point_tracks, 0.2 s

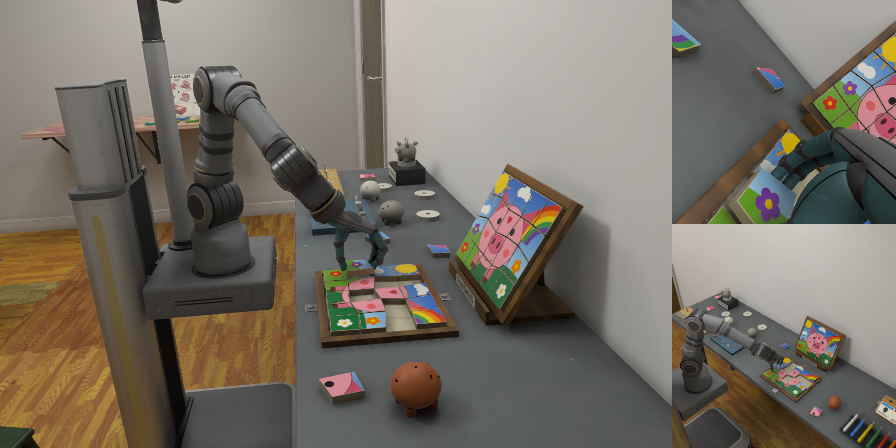R 43 71 938, 5 94 34, 99 -9 12, 39, tips 12 11 105, 20 62 105, 6 64 105. Base. Camera 420, -5 -94 -33
0: (356.3, 199.2, 0.897)
1: (342.3, 263.8, 0.935)
2: (374.3, 260.4, 0.942)
3: (0.012, 0.011, 0.105)
4: (0.020, 0.062, 0.105)
5: (0.006, 0.064, 0.105)
base: (0.000, 0.000, 0.000)

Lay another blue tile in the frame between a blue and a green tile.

0: (356.9, 199.6, 0.899)
1: (346.8, 263.6, 0.937)
2: (371.0, 261.1, 0.943)
3: (0.012, 0.020, 0.104)
4: (0.019, 0.058, 0.105)
5: (0.006, 0.060, 0.104)
